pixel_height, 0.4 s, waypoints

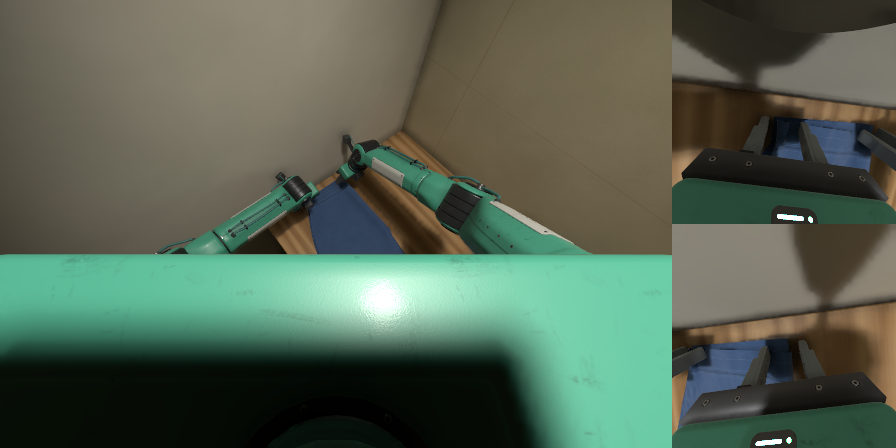R 28 834 565, -34 93 16, 74 16 66, 43. L -111 837 464, 2 93 36, 80 -23 56, 45. Base. Head 0 66. Camera 858, 0 91 40, 100 0 0

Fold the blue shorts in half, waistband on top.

R342178019500500500501 L306201018497499504501 B500500500 E499500
